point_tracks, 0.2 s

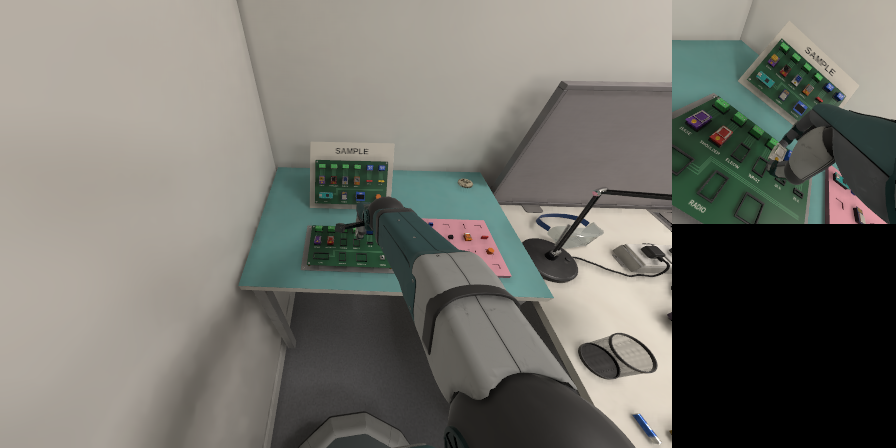R 69 20 691, -9 61 79, 4 -79 62, 12, tips 15 27 124, 16 63 125, 7 44 65. Base. Head 83 49. Camera 605, 0 -65 -76
0: (366.2, 202.0, 0.597)
1: (358.3, 234.0, 0.681)
2: (358.1, 225.5, 0.701)
3: (0.015, 0.027, 0.124)
4: (0.016, 0.063, 0.125)
5: (0.007, 0.044, 0.065)
base: (0.000, 0.000, 0.000)
head: (1.456, 0.861)

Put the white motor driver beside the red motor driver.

0: (366.7, 201.9, 0.597)
1: (358.7, 232.4, 0.685)
2: (358.6, 227.0, 0.697)
3: (0.016, 0.032, 0.123)
4: (0.016, 0.059, 0.124)
5: (0.006, 0.044, 0.064)
base: (-0.035, 0.000, -0.001)
head: (1.458, 0.862)
